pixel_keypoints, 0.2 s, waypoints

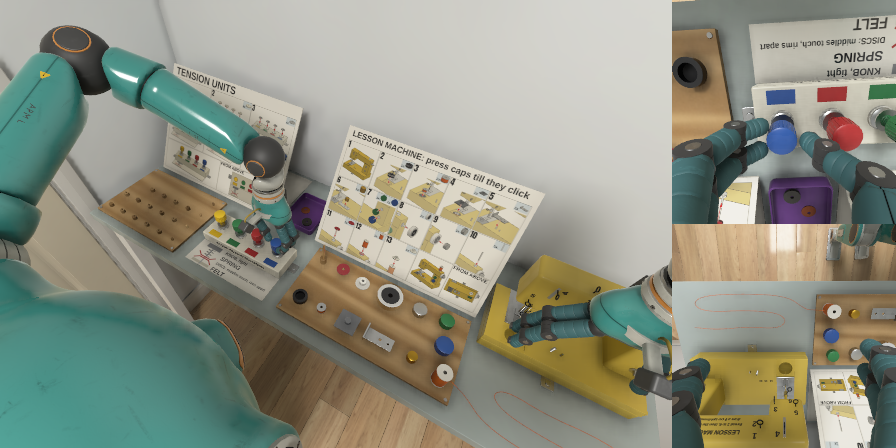R 315 174 417, -6 65 75, -90 -37 25, 126, tips 0 -75 146, 12 74 147, -12 74 147. L -138 38 731, -6 66 75, -82 -47 34, 26, tips 0 22 146, 12 -21 147, -12 -21 147. Base. Camera 656, 6 -65 -75

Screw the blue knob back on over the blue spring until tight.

R812638500 L434469500434517498445530502t500495500i500506500m500506500
